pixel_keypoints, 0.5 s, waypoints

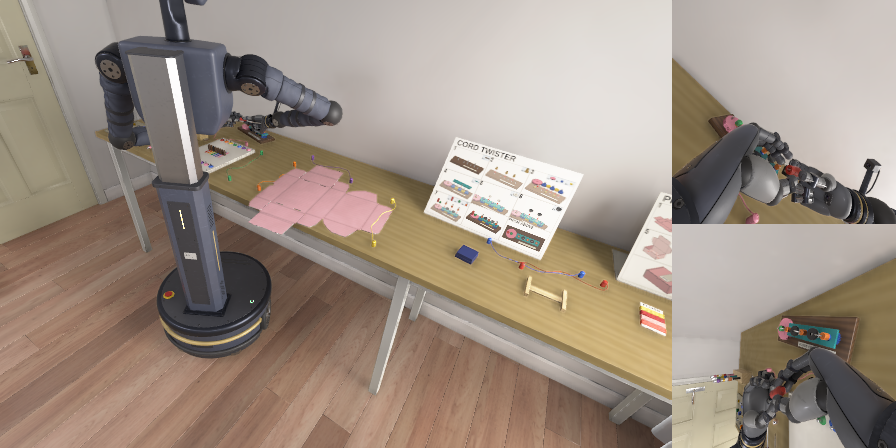R -440 -510 1655, -99 -14 5, 4 6 100, 9, tips 15 35 124, 24 59 126, 6 59 125, -10 41 61, -21 40 56. L -478 -515 1659, 99 13 -5, -12 58 -81, 22, tips 16 -28 124, 24 -65 125, 7 -65 125, -10 -40 66, -22 -39 60. Base. Camera 723, 8 -81 -59

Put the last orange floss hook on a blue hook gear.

R434348500409343504411344496t500504499i500496499m500499500r500500500l501500501 L370334498t499500500i500500500m500500500r500500500l500500500 B500500500
